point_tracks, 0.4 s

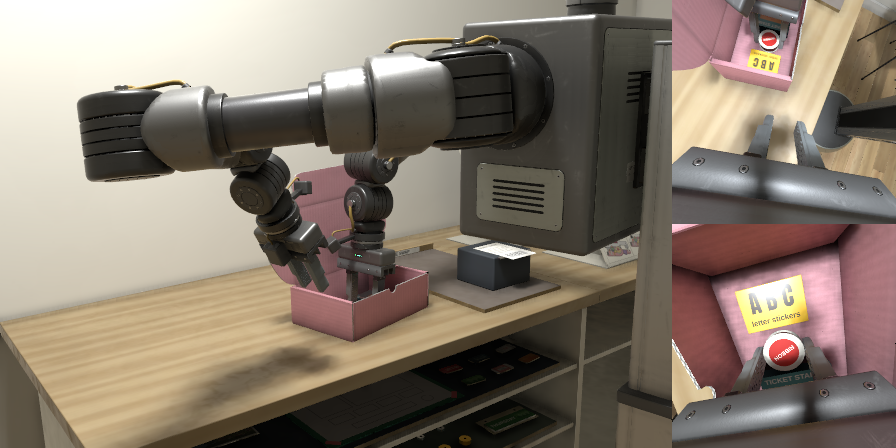R 56 164 1378, -3 99 16, -75 -13 65, 51. L -39 95 1158, 36 75 55, 74 13 -66, 30. Base. Camera 492, -3 -97 -23
0: (365.7, 246.1, 1.358)
1: (377.3, 309.3, 1.355)
2: (349.6, 301.8, 1.401)
10: (283.0, 226.0, 1.092)
11: (322.8, 282.8, 1.141)
12: (301.3, 277.2, 1.174)
base: (0.000, 0.000, 0.000)

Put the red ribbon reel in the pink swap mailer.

0: (365.6, 247.7, 1.359)
1: (378.7, 311.2, 1.353)
2: (348.3, 302.9, 1.404)
